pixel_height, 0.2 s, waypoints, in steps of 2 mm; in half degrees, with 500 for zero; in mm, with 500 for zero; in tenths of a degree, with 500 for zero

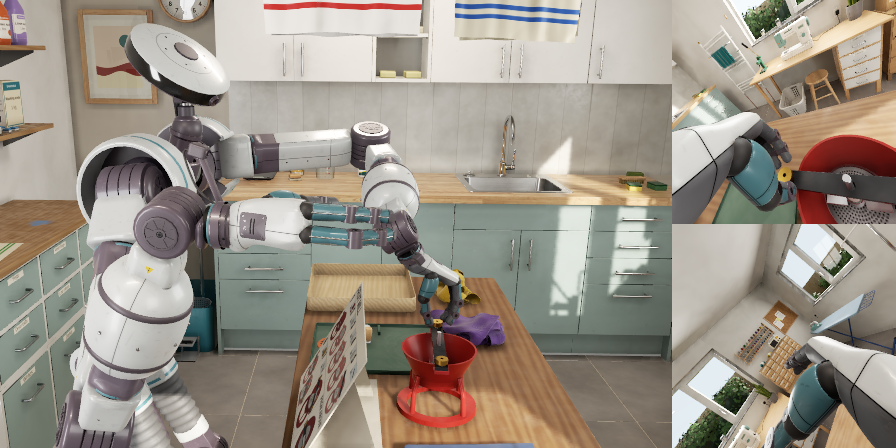R 26 219 880, 87 6 50, 50 -3 -87, 119, tips 21 -14 152, 30 130 154, 6 130 155. L 253 628 1480, 0 100 -2, -90 -1 -44, 31, tips 22 -32 153, 34 -83 154, 9 -84 154. Base. Camera 1612, 0 26 97, 100 -1 0

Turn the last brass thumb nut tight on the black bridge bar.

R353213696500500500500t500500500 L437318491502442501499t499500500i499499500m500500500 B500500500
